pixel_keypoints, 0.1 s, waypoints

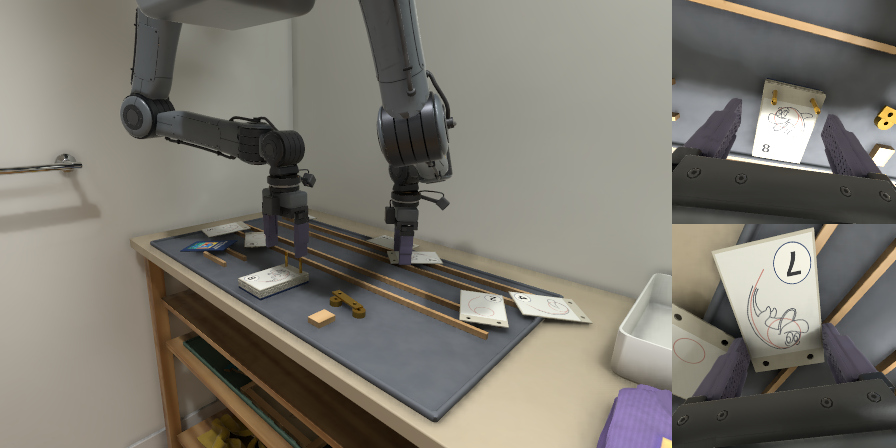R 163 72 987, -1 96 28, -1 28 -96, 79. L -109 47 870, -1 96 28, 73 19 -66, 87. Base. Camera 372, 1 -96 -28

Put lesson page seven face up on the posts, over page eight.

R568459495563522491568540498 L451440553471523557435510547 B500500500
